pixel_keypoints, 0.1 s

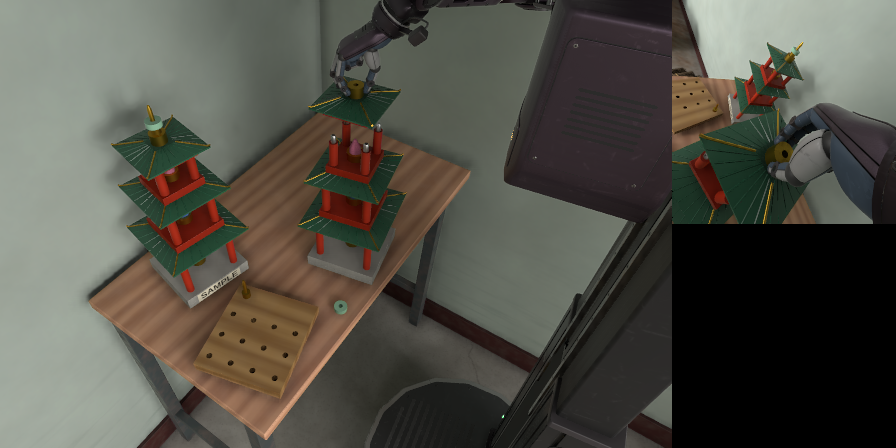R 35 -239 898, 1 67 74, -100 -1 2, 20, tips 11 23 104, 19 54 105, 4 57 105, -9 36 47, -18 35 43. Base. Camera 1703, 0 -68 -74

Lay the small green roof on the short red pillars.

R520222500526317500512318499t502524491i499489496m500487495r500500500l501499501 B500500500
